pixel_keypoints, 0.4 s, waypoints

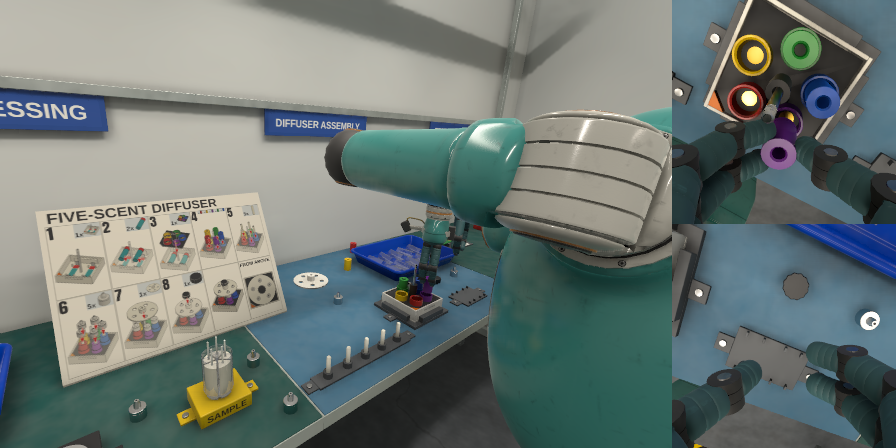R 337 63 921, -5 96 28, 42 -24 88, 28, tips 0 -23 145, 12 22 146, -12 22 147. L 226 129 806, -8 97 23, 42 -17 89, 12, tips 0 14 144, 12 -13 145, -12 -16 146. Base. Camera 436, 5 -96 -28

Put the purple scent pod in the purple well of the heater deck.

R626470500t500500500i500499500m500501500 L597509503590577497589582510t500490496i500506498m500511496 B500500500
